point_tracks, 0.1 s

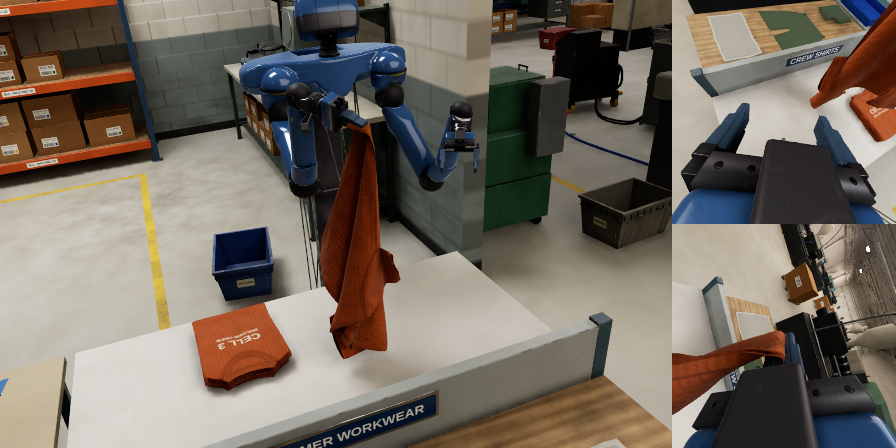R 70 -269 1524, 80 45 -40, -4 -62 -79, 7. L 398 -183 1812, -13 90 -41, -97 -3 24, 94. Base. Camera 2022, -8 -89 -45
0: (325.9, 108.0, 1.572)
1: (360.7, 128.1, 1.535)
2: (360.7, 120.6, 1.514)
10: (459.2, 135.6, 1.862)
11: (439.9, 166.4, 1.826)
12: (475.9, 166.7, 1.798)
base: (0.000, 0.000, 0.000)

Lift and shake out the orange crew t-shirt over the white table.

0: (327.3, 98.9, 1.563)
1: (361.0, 119.0, 1.520)
2: (361.1, 113.2, 1.505)
10: (460.1, 139.6, 1.873)
11: (439.2, 169.7, 1.841)
12: (474.7, 170.9, 1.808)
